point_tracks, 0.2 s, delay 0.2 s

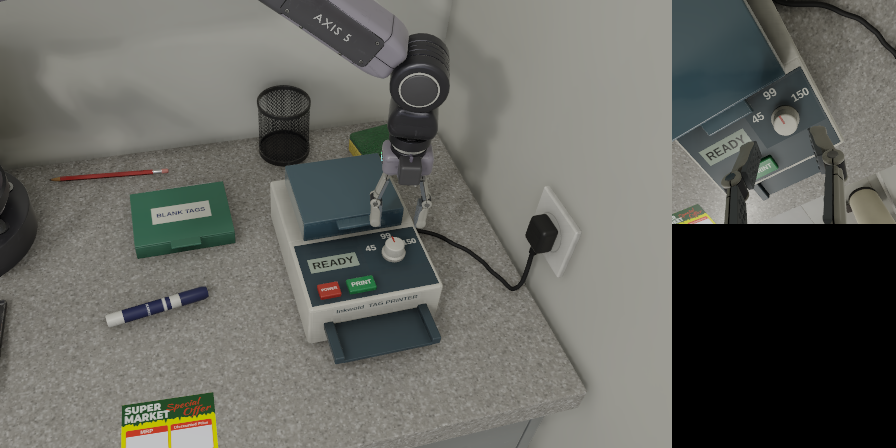R 75 -12 829, -4 69 72, 100 3 3, 40. Camera 729, 5 -69 -72
0: (409.6, 134.6, 0.743)
1: (372.3, 212.6, 0.828)
2: (422.6, 213.9, 0.830)

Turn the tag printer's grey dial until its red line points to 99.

0: (399.5, 73.5, 0.710)
1: (341.9, 160.7, 0.795)
2: (434.0, 163.4, 0.799)
